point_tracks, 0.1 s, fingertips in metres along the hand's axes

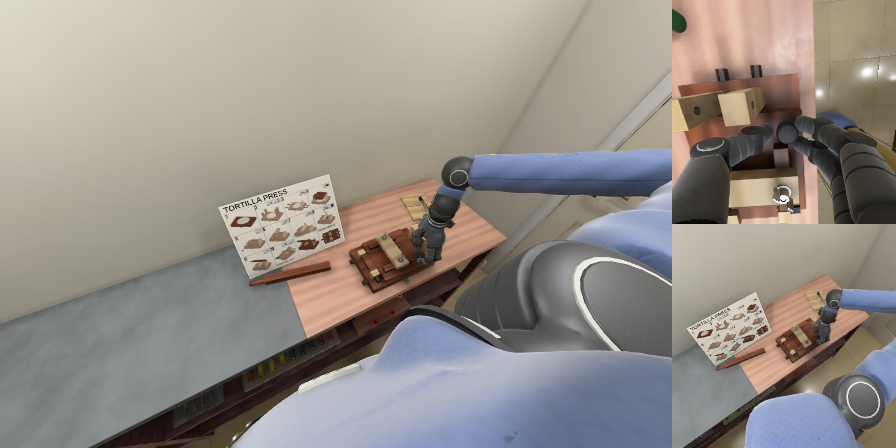R 327 113 862, 0 66 75, 28 72 -64, 25, tips 0 -25 177, 15 23 177, -15 23 178. Base. Head -30 49. Camera 1702, 0 -66 -75
0: (429.5, 232.6, 0.772)
1: (416.8, 247.6, 0.877)
2: (422.9, 257.1, 0.848)
3 thumb: (0.000, -0.025, 0.177)
4 index: (0.015, 0.023, 0.177)
5 middle: (-0.015, 0.023, 0.178)
base: (0.000, 0.000, 0.000)
head: (-0.520, 0.850)

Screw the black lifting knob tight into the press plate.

0: (430.0, 232.3, 0.769)
1: (417.1, 247.2, 0.873)
2: (423.1, 256.7, 0.845)
5 middle: (-0.015, 0.024, 0.178)
